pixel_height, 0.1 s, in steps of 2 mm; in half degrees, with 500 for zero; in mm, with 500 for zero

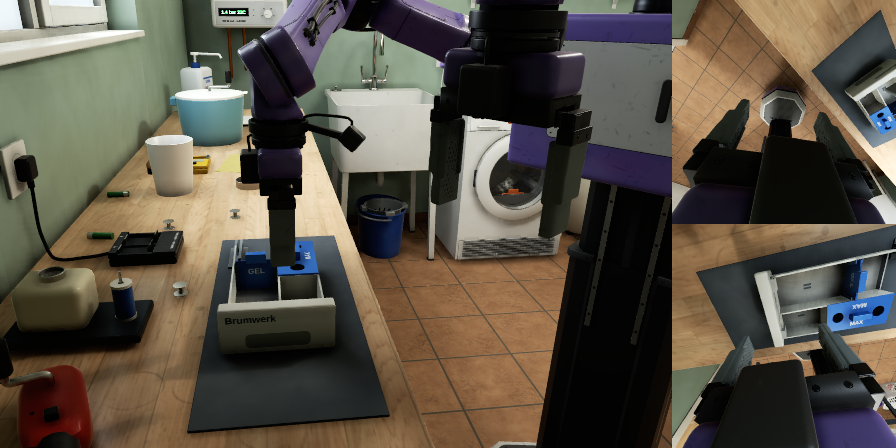R -68 269 632, -1 100 0, -12 0 99, 94. L 135 150 431, 0 100 0, -68 0 74, 94. Camera 1279, 0 37 93, 100 0 0

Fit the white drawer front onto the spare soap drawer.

R294207518500500499500 L494201565500500500500
